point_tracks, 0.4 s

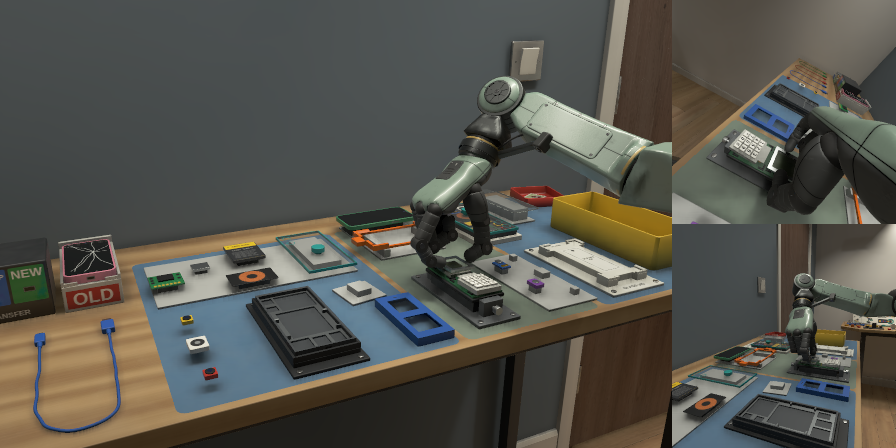R 177 63 918, 9 98 16, -92 15 -37, 21, tips 22 28 129, 23 82 131, 8 54 75, -13 52 68. Base. Camera 408, -1 -94 -33
0: (448.0, 185.3, 0.899)
1: (464.4, 262.6, 0.926)
2: (441.5, 267.3, 0.911)
3: (0.022, 0.028, 0.129)
4: (0.023, 0.082, 0.131)
5: (0.008, 0.054, 0.075)
6: (-0.013, 0.052, 0.068)
base: (0.000, 0.000, 0.000)

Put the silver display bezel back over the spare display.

0: (446.6, 187.7, 0.901)
1: (458.8, 265.7, 0.925)
2: (444.3, 268.6, 0.916)
3: (0.022, 0.036, 0.126)
4: (0.024, 0.073, 0.128)
5: (0.008, 0.054, 0.076)
